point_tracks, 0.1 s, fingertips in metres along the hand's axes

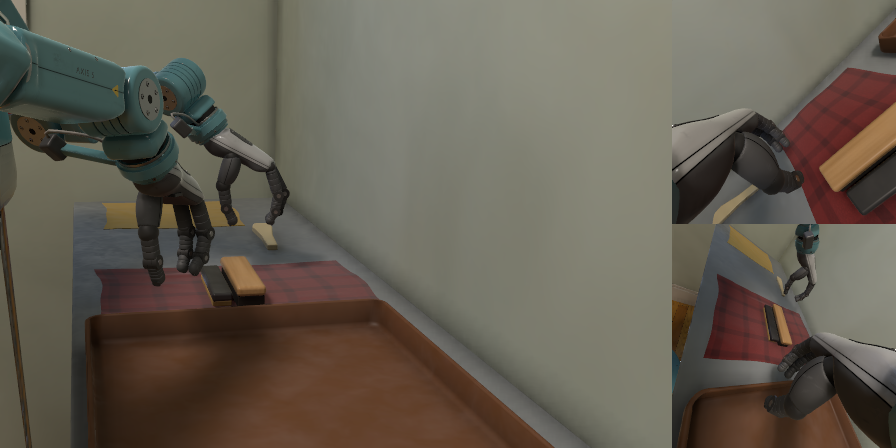R -187 50 983, -2 98 21, 42 -18 89, 40, tips 15 19 124, 21 75 125, 4 74 125. L -131 -12 1315, -1 98 21, -97 4 -24, 42, tips 16 -20 124, 21 -77 125, 4 -79 125. Base. Camera 353, 3 -98 -21
0: (169.6, 162.4, 0.958)
1: (155.7, 272.8, 0.956)
2: (186.9, 260.7, 1.010)
3 thumb: (0.015, 0.019, 0.124)
4 index: (0.021, 0.075, 0.125)
5 middle: (0.004, 0.074, 0.125)
10: (248.5, 136.8, 1.290)
11: (228.9, 216.0, 1.308)
12: (269.5, 214.5, 1.322)
13 thumb: (0.016, -0.020, 0.124)
14 index: (0.021, -0.077, 0.125)
15 middle: (0.004, -0.079, 0.125)
base: (0.000, 0.000, 0.000)

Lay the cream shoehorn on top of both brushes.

0: (169.6, 162.5, 0.958)
1: (155.6, 272.8, 0.957)
2: (186.8, 260.8, 1.010)
5 middle: (0.004, 0.075, 0.125)
10: (252.0, 131.1, 1.342)
11: (233.5, 207.5, 1.360)
12: (272.9, 205.8, 1.374)
13 thumb: (0.015, -0.015, 0.124)
14 index: (0.021, -0.078, 0.125)
15 middle: (0.004, -0.077, 0.125)
